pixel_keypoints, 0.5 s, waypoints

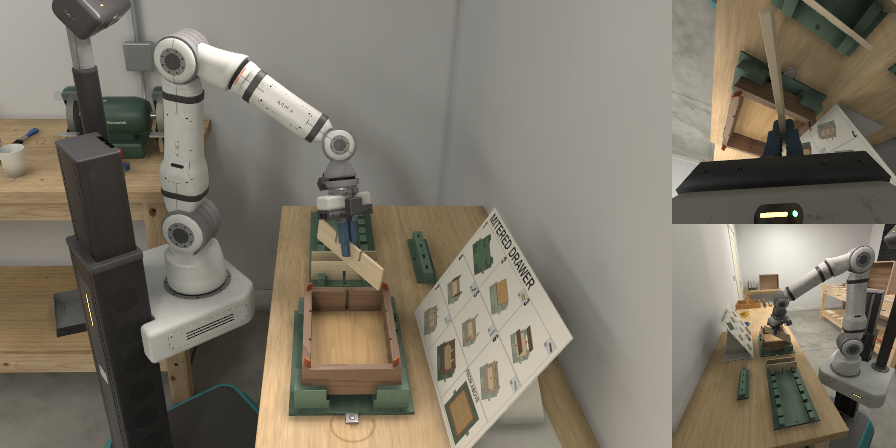R 28 56 1376, 10 99 11, 83 -14 54, 5. Camera 1717, 1 -88 -48

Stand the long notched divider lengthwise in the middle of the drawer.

R527516400510605404520608396
